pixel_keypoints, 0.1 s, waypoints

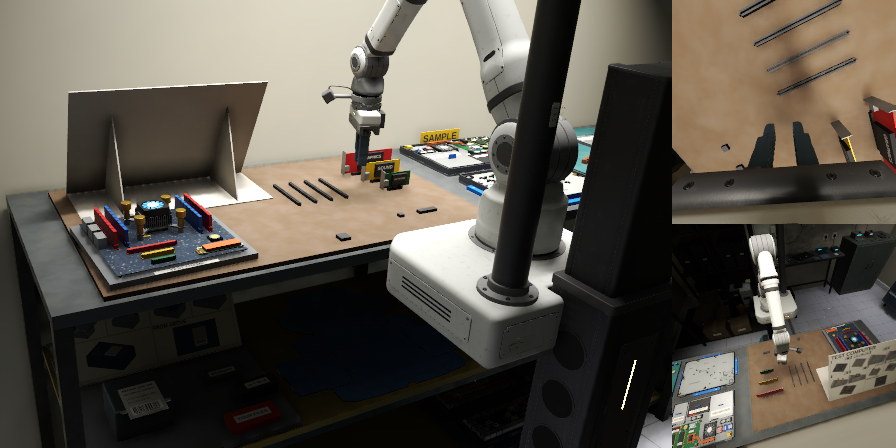R 58 -152 1575, -7 91 40, -19 -41 89, 21. Base. Camera 1430, 6 -92 -39

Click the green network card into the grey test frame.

R564322540564398541555390537 B500500500
